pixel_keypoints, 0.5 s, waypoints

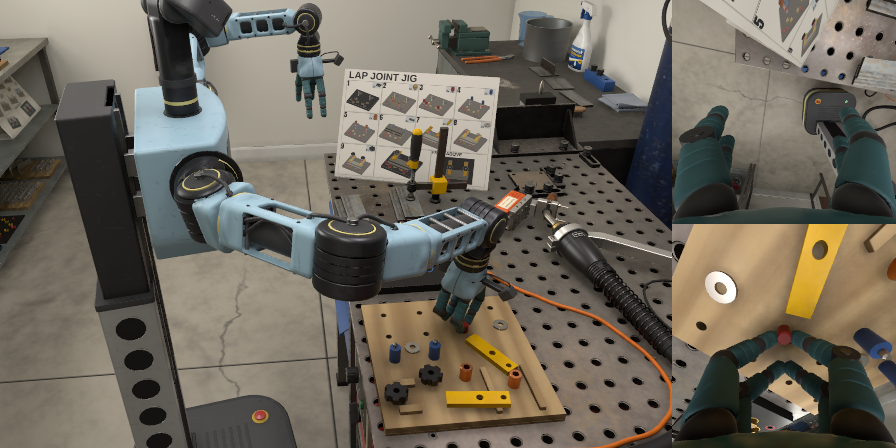R 223 175 1111, -7 81 58, -64 41 -65, 10, tips 18 -13 130, 19 14 130, -19 6 128, -19 -5 128. L -68 -320 1596, 1 85 53, 27 50 -82, 112, tips 19 66 131, 19 -66 131, -19 -66 131, -19 66 131. Base. Camera 777, -1 -85 -53

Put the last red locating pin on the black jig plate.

R621535499611608496607616501t500511496i500482492m500490495r500511495 L472254500480333500468308500 B500500500
